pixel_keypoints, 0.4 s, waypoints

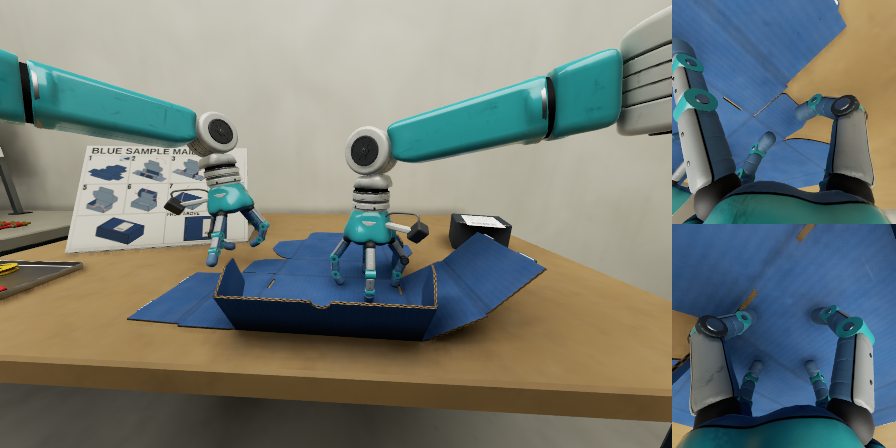R 55 98 394, -1 97 24, -100 -3 8, 79, tips 0 -46 123, 46 0 123, 0 46 123, -46 0 123. L -185 48 450, 18 96 22, -98 15 13, 33, tips 0 24 111, 96 0 109, 0 -22 111, -94 0 110. Base. Head 0 14. Camera 207, 0 -97 -25

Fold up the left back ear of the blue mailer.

R533493510558592509504590508t500500500i501500501m500500499r490500502 L395464538401552534422547537t500500500i499500500m500500500r498500498 B500500500
